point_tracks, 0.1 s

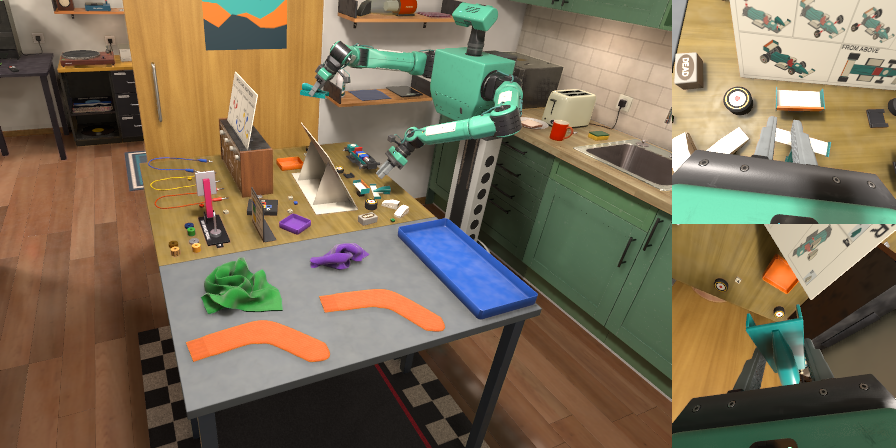R -92 -579 2086, -54 61 58, -36 46 -81, 49. L 188 -210 2021, -67 70 25, -22 -51 83, 19. Base. Camera 954, 6 -86 -51
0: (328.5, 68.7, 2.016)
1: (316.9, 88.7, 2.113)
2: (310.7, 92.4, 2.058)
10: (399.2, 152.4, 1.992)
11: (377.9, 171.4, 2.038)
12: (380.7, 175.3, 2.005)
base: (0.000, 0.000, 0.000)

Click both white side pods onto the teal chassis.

0: (328.6, 68.6, 2.016)
1: (316.6, 88.9, 2.109)
2: (311.3, 92.1, 2.062)
10: (399.3, 152.4, 1.992)
11: (378.0, 171.4, 2.038)
12: (380.8, 175.3, 2.005)
base: (0.001, -0.027, 0.097)
